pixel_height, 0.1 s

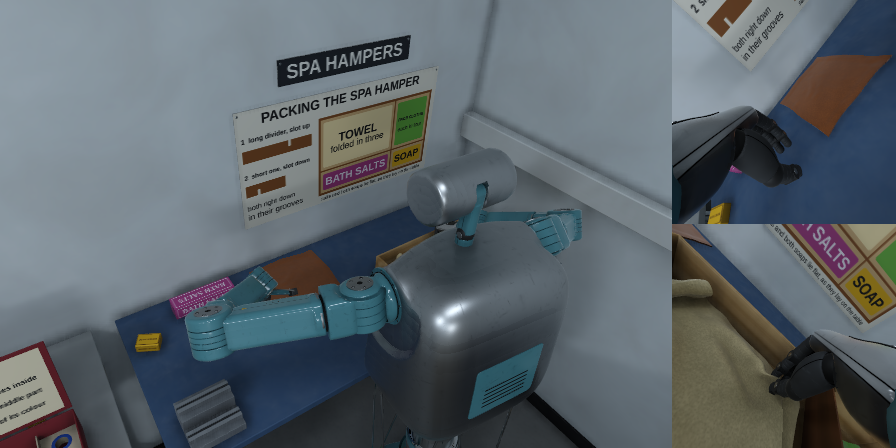R 405 1157 1421, -8 99 12, -58 -15 80, 2, tips 15 35 126, 22 53 126, 4 50 127. L -191 1078 1018, 0 100 -1, 32 -1 -95, 30, tips 15 -24 125, 21 -69 125, 4 -70 125. Base. Camera 1200, 1 60 80, 100 -2 0

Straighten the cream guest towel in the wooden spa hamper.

R440243046500500500498t501518494i498490496m500493496 Lt500500499i500500500m500500500 B500500500
